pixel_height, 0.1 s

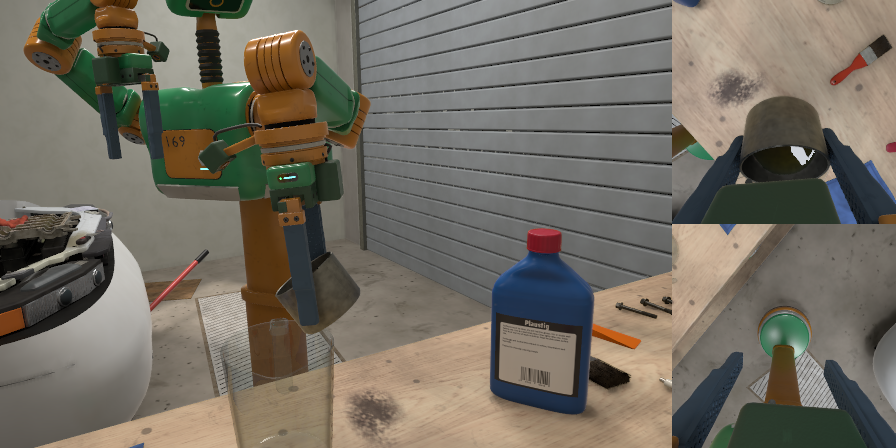R -309 43 758, 0 100 0, -89 0 45, 80. L -30 182 474, 8 100 -1, -12 0 -99, 71. Camera 382, -1 22 98, 100 5 0

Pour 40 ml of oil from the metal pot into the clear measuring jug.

R134150339500500500500 L315293202499500494490
